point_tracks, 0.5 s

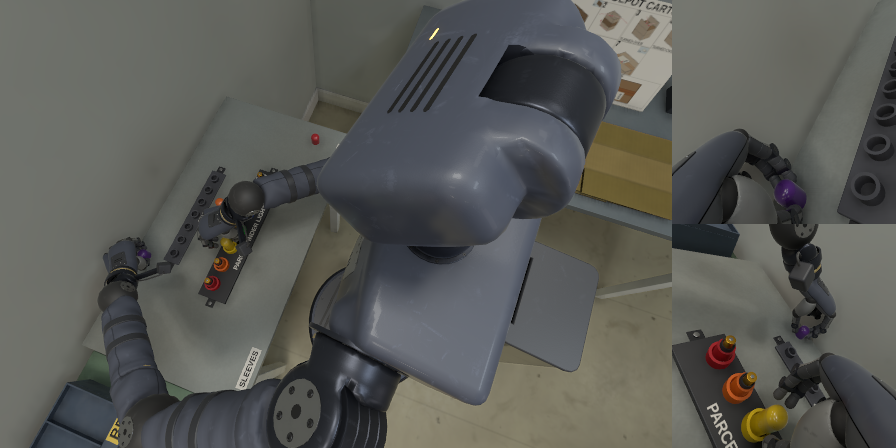R -288 42 878, 0 33 94, -99 15 -6, 36, tips 15 22 124, 24 73 126, 6 72 125, -9 40 61, -21 39 55. L -526 83 922, -13 12 98, 47 88 -4, 20, tips 15 -28 124, 23 -63 125, 6 -63 125, -10 -40 63, -21 -39 57. Base. Camera 1777, 0 -34 -94
0: (207.7, 223.8, 0.765)
1: (234.6, 237.6, 0.879)
2: (213.1, 240.8, 0.876)
3: (0.015, 0.022, 0.124)
4: (0.024, 0.073, 0.126)
5: (0.006, 0.072, 0.125)
6: (-0.009, 0.040, 0.061)
7: (-0.021, 0.039, 0.055)
10: (120.1, 251.8, 0.804)
11: (145.3, 259.8, 0.921)
12: (138.8, 246.8, 0.923)
13: (0.015, -0.028, 0.124)
14: (0.023, -0.063, 0.125)
15: (0.006, -0.063, 0.125)
16: (-0.010, -0.040, 0.063)
17: (-0.021, -0.039, 0.057)
base: (0.000, 0.000, 0.000)

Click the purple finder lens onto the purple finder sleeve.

0: (219.6, 199.0, 0.749)
1: (245.5, 216.7, 0.864)
2: (223.2, 219.1, 0.861)
3: (0.015, 0.021, 0.124)
4: (0.023, 0.073, 0.125)
6: (-0.010, 0.040, 0.066)
7: (-0.022, 0.039, 0.059)
10: (120.6, 247.9, 0.790)
11: (144.8, 254.0, 0.908)
12: (140.7, 245.8, 0.909)
13: (0.016, -0.041, 0.121)
14: (0.022, -0.056, 0.123)
15: (0.006, -0.056, 0.123)
16: (-0.010, -0.040, 0.059)
17: (-0.021, -0.040, 0.053)
